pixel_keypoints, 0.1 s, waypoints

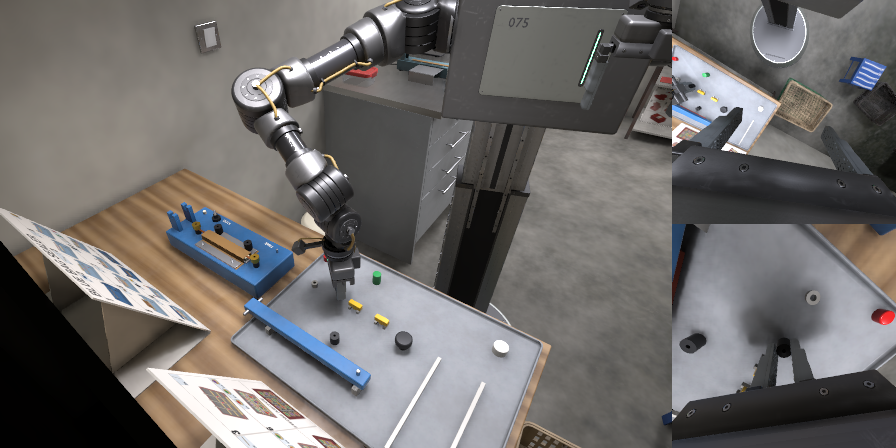R 9 153 890, 3 78 63, -17 -62 77, 19. L 463 -189 603, 2 77 64, 96 17 -24, 110. Camera 714, -2 -77 -64

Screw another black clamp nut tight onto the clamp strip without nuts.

R492516478495579489492570472 L832194500
